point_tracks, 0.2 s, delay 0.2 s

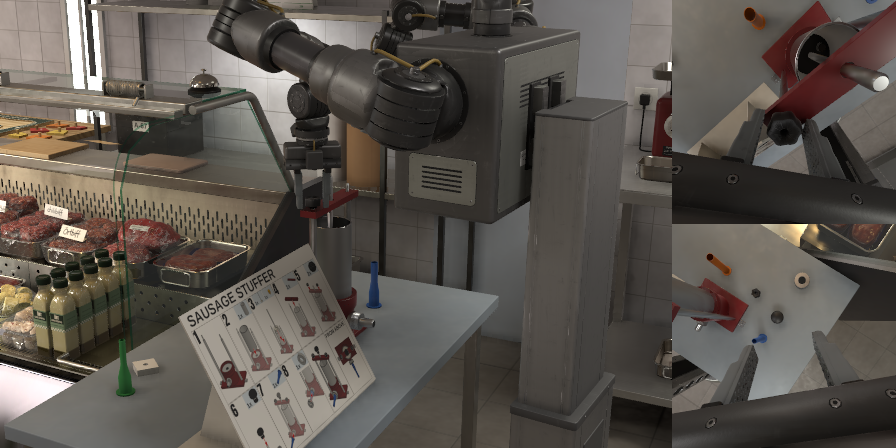R 60 -234 2222, -36 92 17, -30 -28 91, 60. L -47 -45 1893, 0 96 30, 99 -5 14, 42. Base. Camera 842, 0 -96 -29
0: (378.8, 76.7, 2.202)
1: (365.8, 127.7, 2.186)
2: (355.0, 121.5, 2.258)
10: (311.1, 142.5, 1.857)
11: (326.8, 200.1, 1.897)
12: (296.5, 201.4, 1.888)
base: (0.000, 0.000, 0.000)

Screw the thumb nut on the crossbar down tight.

0: (378.9, 76.9, 2.202)
1: (365.9, 127.9, 2.186)
2: (355.1, 121.7, 2.259)
10: (311.2, 142.7, 1.857)
11: (319.0, 197.2, 1.919)
12: (304.3, 204.7, 1.867)
